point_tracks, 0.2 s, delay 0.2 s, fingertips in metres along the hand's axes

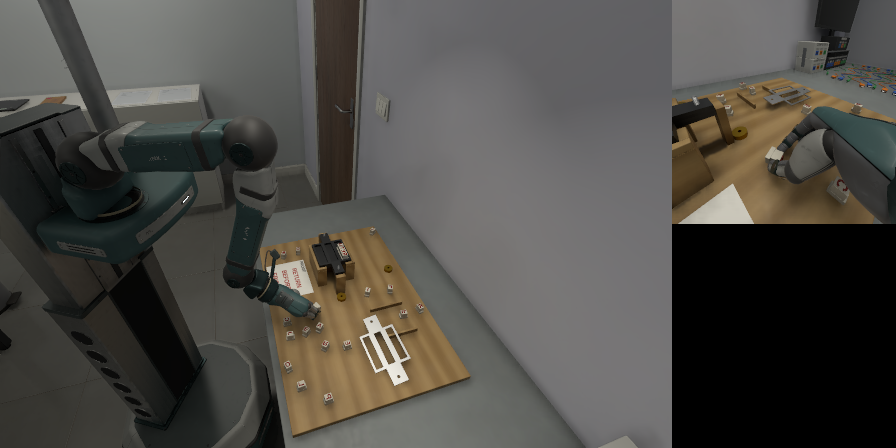R -65 236 914, 43 37 82, 70 43 -57, 6, tips 16 32 124, 16 62 125, 6 44 72. Base. Camera 773, 1 -79 -61
0: (288.6, 298.9, 0.816)
1: (309.1, 304.0, 0.921)
2: (315.1, 309.3, 0.907)
3 thumb: (0.016, 0.032, 0.124)
4 index: (0.016, 0.062, 0.125)
5 middle: (0.006, 0.044, 0.072)
base: (0.000, 0.000, 0.000)

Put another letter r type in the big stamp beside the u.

0: (291.8, 294.4, 0.811)
1: (309.6, 302.8, 0.915)
2: (315.1, 307.0, 0.904)
3 thumb: (0.015, 0.035, 0.124)
4 index: (0.016, 0.059, 0.125)
